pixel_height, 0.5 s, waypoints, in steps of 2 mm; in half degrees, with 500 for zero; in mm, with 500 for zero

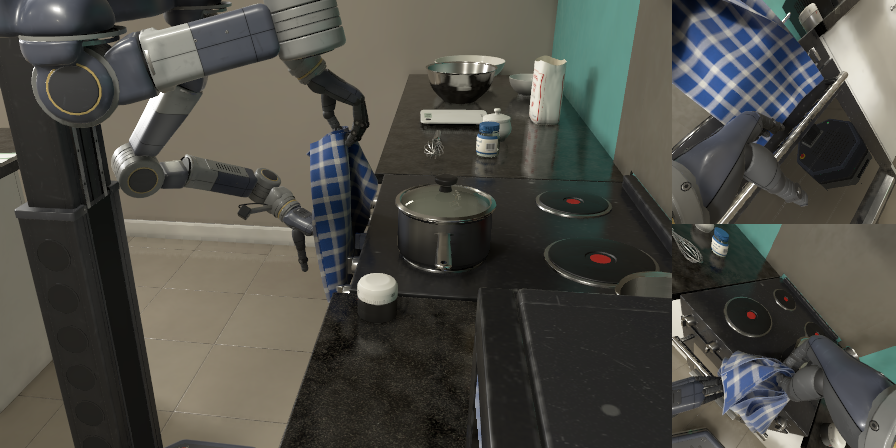R 7 331 1163, 0 100 0, 99 0 12, 0, tips 16 47 121, 16 62 126, 4 59 124, -13 54 122, -28 55 109. L -46 644 1239, 33 90 -27, -69 43 58, 96, tips 15 12 123, 21 -102 126, 4 -106 125, -12 -107 122, -27 -102 104. Camera 1436, -1 40 91, 100 2 0

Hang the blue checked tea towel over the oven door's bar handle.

R344194493500533500500t504524487i503476491m501493497r500500500l500500500 L321263396500500500500t500500500i500497499m500500500r500499500l499497498
